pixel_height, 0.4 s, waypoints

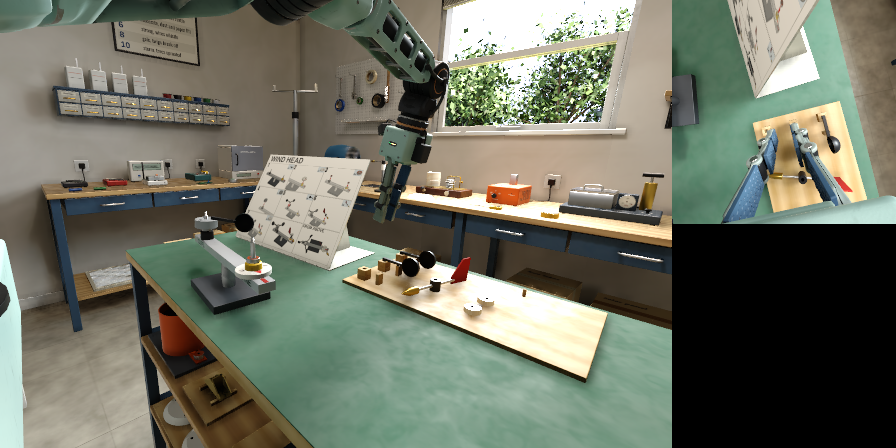R 115 138 713, -20 97 17, 69 2 72, 25. Base. Camera 294, 1 23 97, 100 -2 0

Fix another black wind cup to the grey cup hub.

R394242082501501499500
